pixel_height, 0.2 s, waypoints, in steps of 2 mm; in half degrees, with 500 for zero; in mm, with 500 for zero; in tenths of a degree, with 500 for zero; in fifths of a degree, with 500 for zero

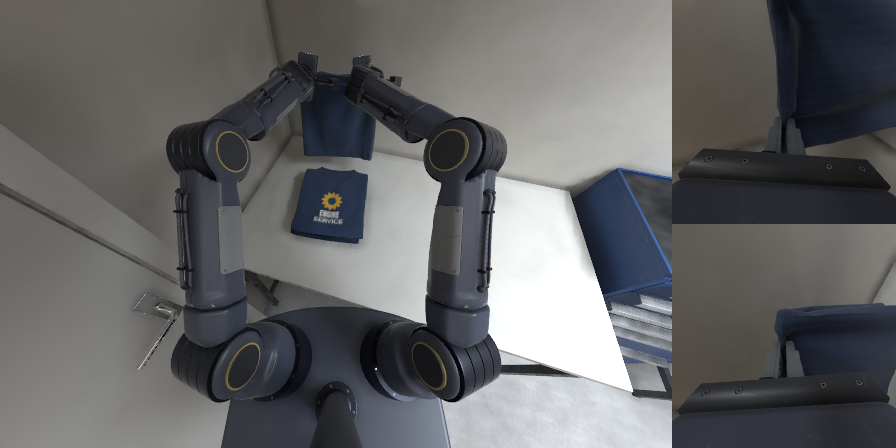R 86 346 768, 12 34 93, 12 93 -35, 6. L -74 346 786, 11 33 94, -20 93 -31, 6. Base. Head 0 57. Camera 1588, 0 84 54, 100 0 0

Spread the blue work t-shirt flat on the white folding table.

R363075619504499498498 L313072620505501501498 B500500500
